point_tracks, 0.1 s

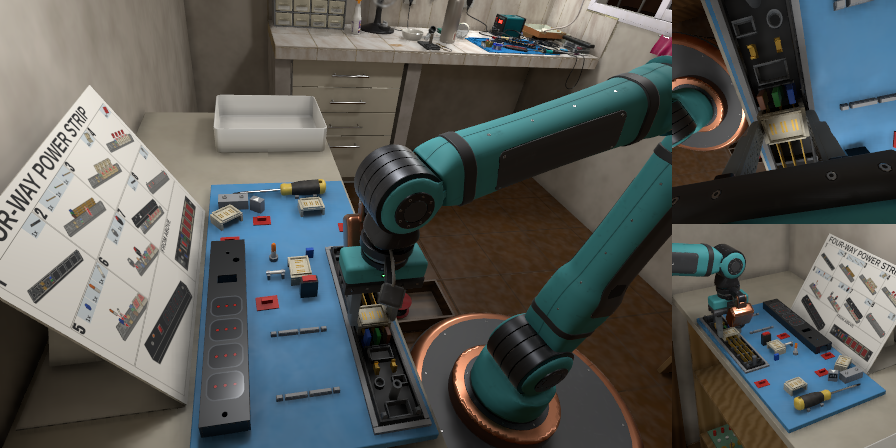R 55 136 605, -8 79 61, -98 6 -20, 50. Camera 514, 9 -79 -61
0: (383.3, 253.9, 0.532)
1: (393.2, 310.2, 0.612)
2: (348.9, 315.2, 0.598)

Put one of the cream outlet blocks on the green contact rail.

0: (383.6, 256.0, 0.535)
1: (388.9, 312.4, 0.614)
2: (352.9, 316.4, 0.602)
